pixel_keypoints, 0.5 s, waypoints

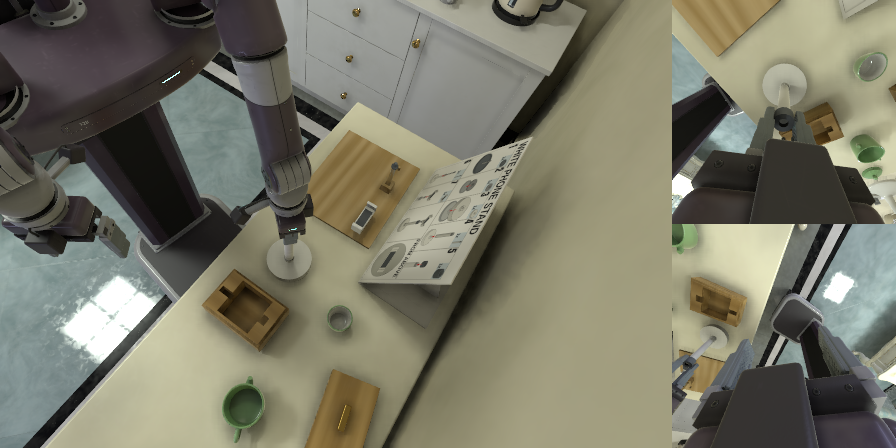R -396 37 615, -9 45 89, -100 -3 -8, 94. L -99 16 799, -10 45 89, 24 87 -42, 28. Base. Camera 1694, 9 -45 -89

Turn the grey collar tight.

R211478500290533501216532499 L451469505448514513456507496 B500501500
